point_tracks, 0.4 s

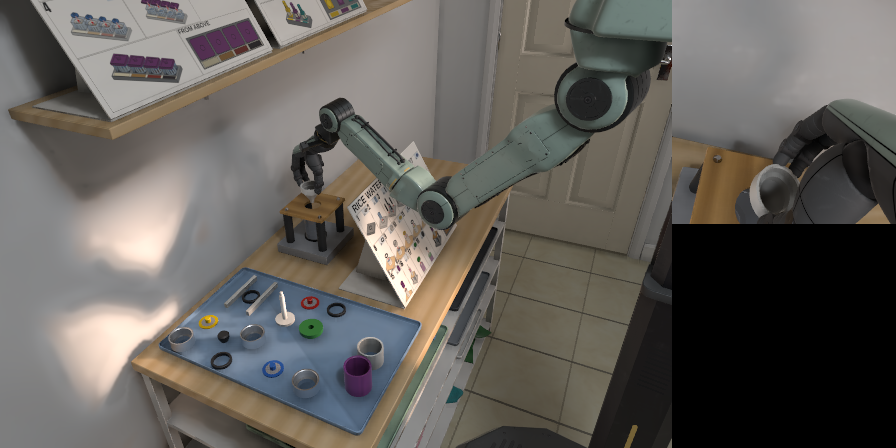R -73 -115 1450, 6 84 53, -59 -40 70, 51, tips 20 20 149, 31 90 150, 8 91 150, -13 52 68. Base. Camera 877, -6 -84 -53
0: (305.5, 143.5, 1.386)
1: (316.3, 187.0, 1.425)
2: (302.3, 178.4, 1.475)
3: (0.020, 0.020, 0.149)
4: (0.031, 0.090, 0.150)
5: (0.008, 0.091, 0.150)
6: (-0.013, 0.052, 0.068)
base: (0.000, 0.000, 0.000)

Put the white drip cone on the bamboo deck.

0: (306.2, 151.0, 1.396)
1: (315.4, 193.1, 1.440)
2: (304.4, 186.1, 1.480)
3: (0.020, 0.033, 0.147)
4: (0.030, 0.084, 0.150)
5: (0.008, 0.085, 0.149)
